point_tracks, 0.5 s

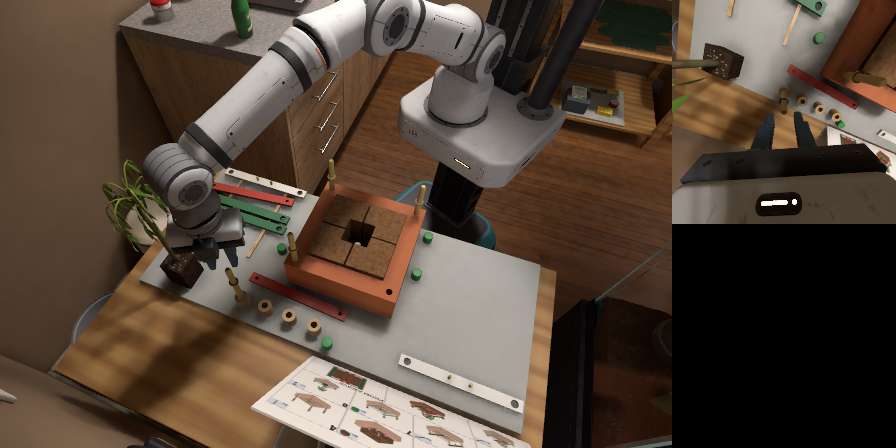R -203 66 693, 2 57 82, 99 -13 6, 28. Camera 797, -1 -57 -82
0: (201.4, 221.2, 0.595)
1: (208.3, 261.5, 0.692)
2: (235.1, 258.0, 0.695)

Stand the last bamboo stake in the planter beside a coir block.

0: (205.9, 228.5, 0.611)
1: (211.3, 267.1, 0.708)
2: (237.6, 263.8, 0.711)
